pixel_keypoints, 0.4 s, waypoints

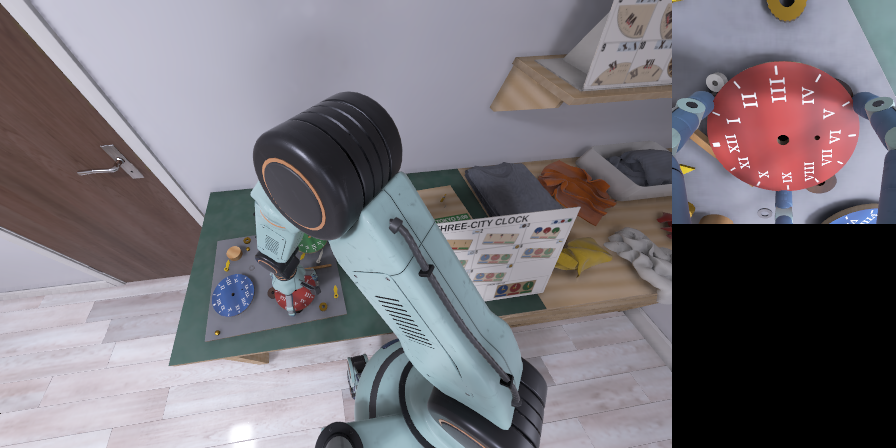R -132 207 714, 0 56 83, -85 44 -30, 126, tips 0 -73 147, 62 36 147, -60 34 147. Base. Head -7 56. Camera 734, 0 -56 -83

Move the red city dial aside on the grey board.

R448564468474571471436605474t500511502i485492502m516491502
